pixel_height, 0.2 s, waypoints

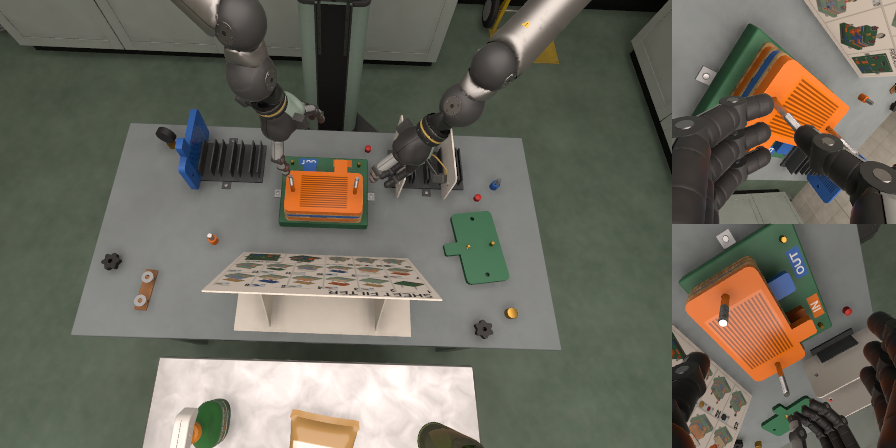R -65 665 450, 23 96 14, 39 -22 89, 117, tips 0 -67 145, 23 68 147, 0 68 147, -23 68 147. L 117 722 403, -52 84 -15, -69 -52 -51, 17, tips 0 17 143, 23 -16 146, 0 -17 146, -23 -16 146. Base. Camera 906, 2 93 37, 100 -3 0

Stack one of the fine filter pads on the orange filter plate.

R303134244509519491509t500494501i500505500m500505500r500505500 L382171189511475488503t500503502i500498501m500500501r500498501 B500500500
